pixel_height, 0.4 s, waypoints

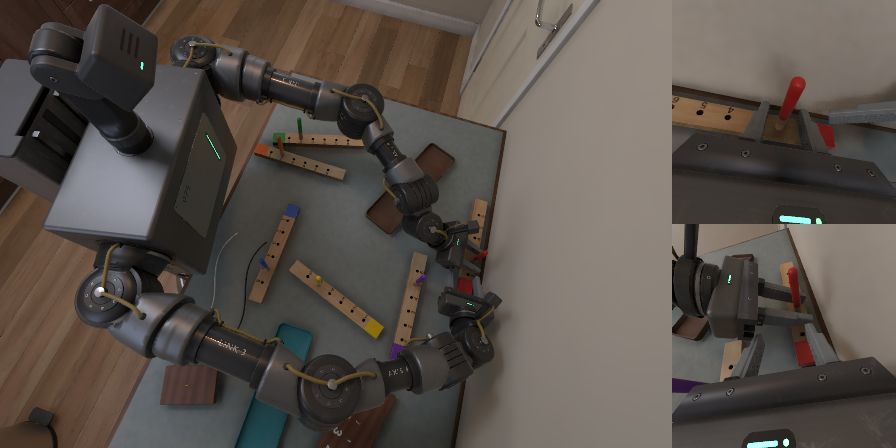R 347 804 166, 27 52 81, 95 0 -32, 58. L 397 825 216, 81 51 -28, -32 0 -95, 40. Base. Camera 869, 3 93 35, 100 -4 0

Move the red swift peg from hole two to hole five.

R461276065500499500501 L476259044500499500460 B500500500
